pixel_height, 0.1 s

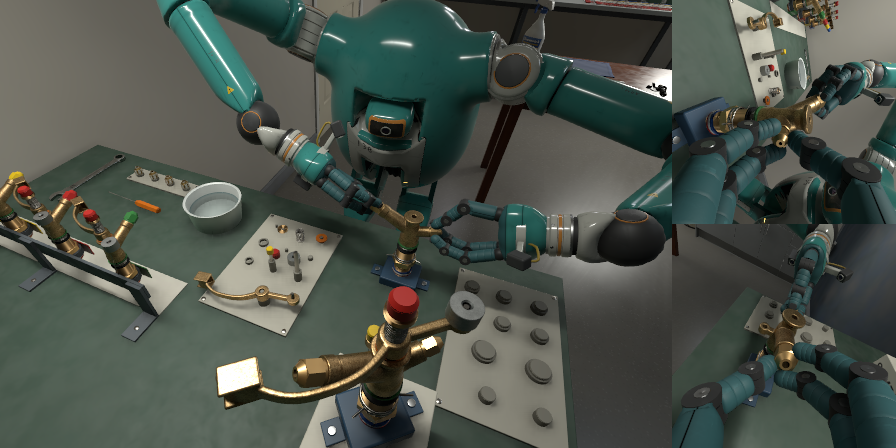R 65 374 447, 82 43 -38, -18 -45 -88, 3, tips 0 -14 145, 12 15 146, -12 -2 142. L 178 388 398, -85 34 39, -21 -91 35, 2, tips 0 11 146, 12 -11 146, -12 -5 146. Base. Camera 537, 1 69 73, 100 -2 0

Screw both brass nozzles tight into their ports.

R374199171500499498497t500514493i500491497m500500500 L441230149500500500498t500484493i500512495m500506498 B500500500
